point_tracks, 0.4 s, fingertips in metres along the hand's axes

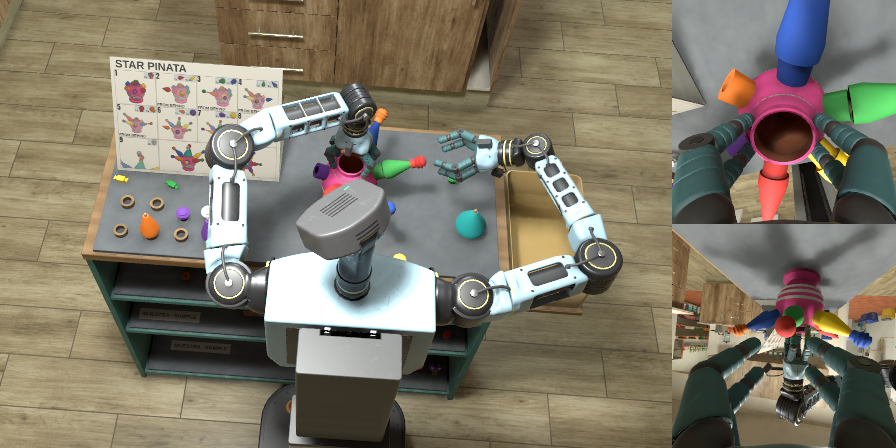R 255 -161 1859, -91 0 41, -20 88 -44, 47, tips 19 -32 131, 19 31 131, -19 32 131, -19 -31 132. L 37 -146 1899, -4 52 85, 95 30 -13, 61, tips 19 38 130, 19 -39 131, -19 -39 131, -19 38 131. Base. Camera 2566, 4 -52 -85
0: (493.3, 152.9, 1.810)
1: (444.7, 142.9, 1.874)
2: (440.8, 166.7, 1.844)
3 thumb: (0.019, -0.032, 0.131)
4 index: (0.019, 0.031, 0.131)
5 middle: (-0.019, 0.032, 0.131)
6 ring: (-0.019, -0.031, 0.132)
10: (353.7, 131.3, 1.796)
11: (366.4, 167.1, 1.893)
12: (334.7, 157.5, 1.904)
13 thumb: (0.019, 0.038, 0.130)
14 index: (0.019, -0.039, 0.131)
15 middle: (-0.019, -0.039, 0.131)
16 ring: (-0.019, 0.038, 0.131)
base: (0.000, 0.000, 0.000)

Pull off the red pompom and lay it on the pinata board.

0: (493.4, 153.0, 1.809)
1: (444.8, 143.1, 1.873)
2: (440.9, 166.8, 1.843)
3 thumb: (0.018, -0.032, 0.131)
6 ring: (-0.019, -0.031, 0.131)
10: (355.8, 122.3, 1.771)
11: (371.8, 159.3, 1.868)
12: (333.0, 150.8, 1.876)
13 thumb: (0.018, 0.045, 0.131)
14 index: (0.019, -0.046, 0.131)
15 middle: (-0.019, -0.046, 0.131)
16 ring: (-0.019, 0.046, 0.131)
